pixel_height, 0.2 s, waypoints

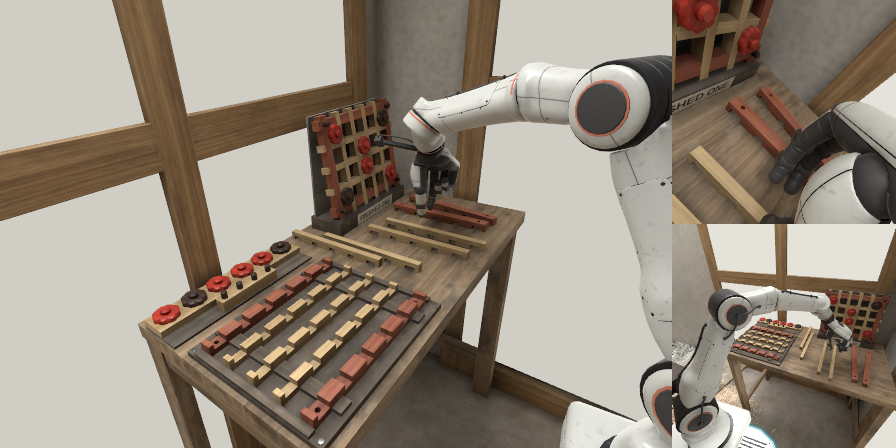R 218 435 975, -2 100 -1, 41 1 91, 33, tips 21 39 176, 33 94 178, 9 93 178, -14 57 94, -31 55 84. Base. Camera 524, -2 44 90, 100 6 0

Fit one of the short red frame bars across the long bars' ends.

R434200088500513499501t500500500i500500500m500500500r500500500l500500500 B500500500
